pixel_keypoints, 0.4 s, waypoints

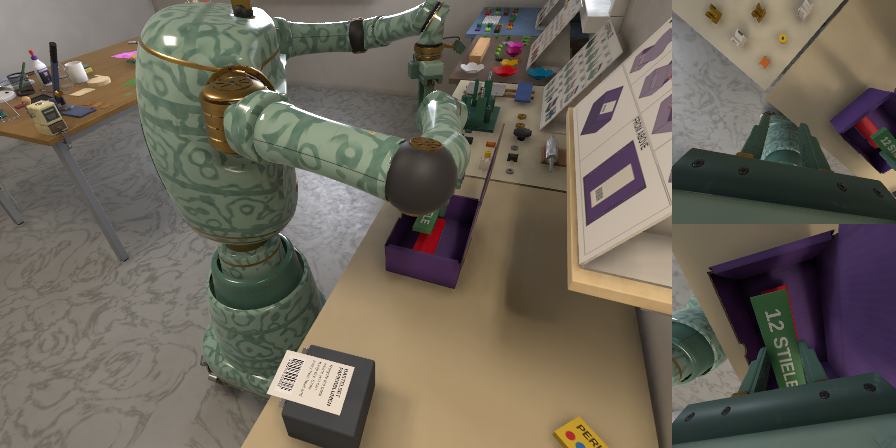R 209 -36 836, 7 78 62, 90 22 -37, 39. L 233 -312 1010, 7 78 62, 9 62 -78, 39. Base. Camera 1360, -7 -78 -63

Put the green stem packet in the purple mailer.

R599400503583469502606476505 L590250500 B500500500
